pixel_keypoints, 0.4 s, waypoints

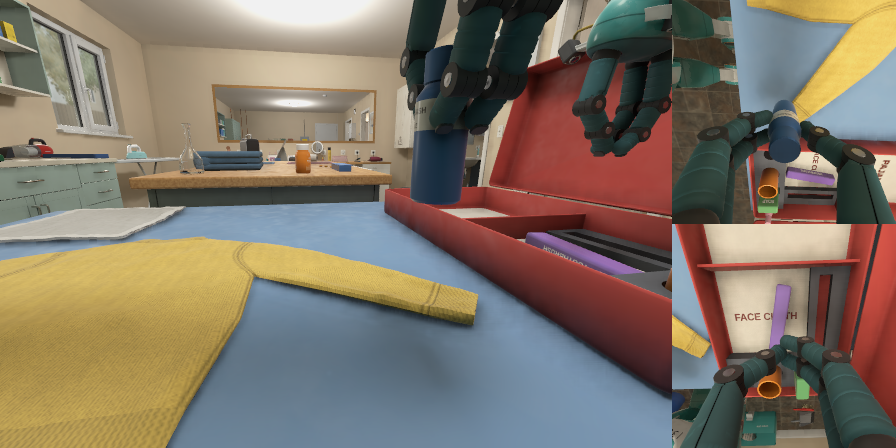R 318 -96 312, 1 97 25, 98 -5 17, 0, tips 0 -6 145, 12 4 146, -12 3 146. L 71 -75 175, -1 97 25, -15 -25 96, 26, tips 0 24 145, 12 -20 146, -12 -19 146. Base. Head -8 15. Camera 146, 0 -97 -26

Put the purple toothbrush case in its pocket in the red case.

R798199500t500501500i500499499m500499500 L885093498806381462864379544t500491497i500508497m500506498 B500500500
